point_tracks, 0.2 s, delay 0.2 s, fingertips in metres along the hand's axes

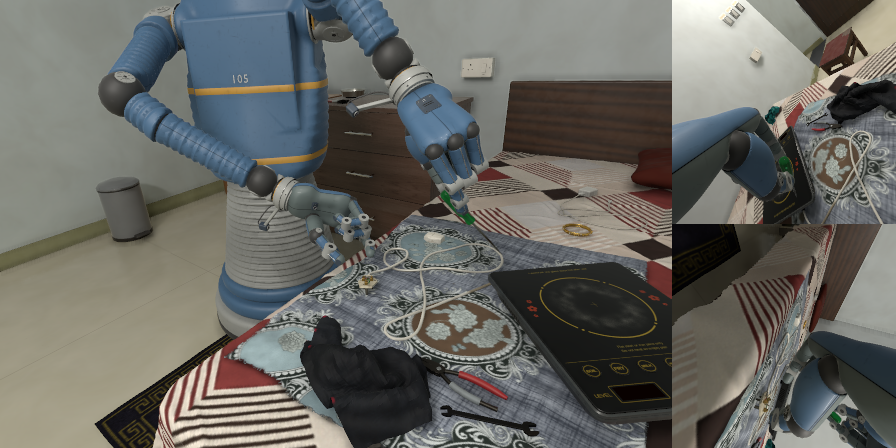R 43 70 932, 43 67 -60, 88 -15 45, 37, tips 27 31 198, 27 118 200, 11 70 120, -19 65 106. L 233 -48 745, 44 83 35, -13 -32 94, 4, tips 26 -54 198, 29 -96 201, 11 -72 101, -19 -69 90. Camera 518, -6 -91 -41
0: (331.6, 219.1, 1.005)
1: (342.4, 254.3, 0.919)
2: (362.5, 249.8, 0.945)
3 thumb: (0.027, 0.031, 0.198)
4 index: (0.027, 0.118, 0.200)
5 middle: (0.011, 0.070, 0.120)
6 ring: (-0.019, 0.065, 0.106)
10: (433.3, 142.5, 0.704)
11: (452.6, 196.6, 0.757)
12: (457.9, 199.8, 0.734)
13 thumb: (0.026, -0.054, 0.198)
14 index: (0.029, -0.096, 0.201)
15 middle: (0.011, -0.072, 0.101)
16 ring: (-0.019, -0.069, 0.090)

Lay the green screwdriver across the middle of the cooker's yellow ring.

0: (316.6, 194.5, 1.059)
1: (325.5, 225.8, 0.974)
2: (344.8, 222.4, 1.000)
3 thumb: (0.026, 0.031, 0.198)
4 index: (0.026, 0.118, 0.200)
5 middle: (0.011, 0.071, 0.120)
6 ring: (-0.019, 0.064, 0.107)
10: (453.4, 173.6, 0.695)
11: (493.1, 216.1, 0.731)
12: (496.7, 219.7, 0.712)
13 thumb: (0.028, -0.067, 0.195)
14 index: (0.031, -0.084, 0.197)
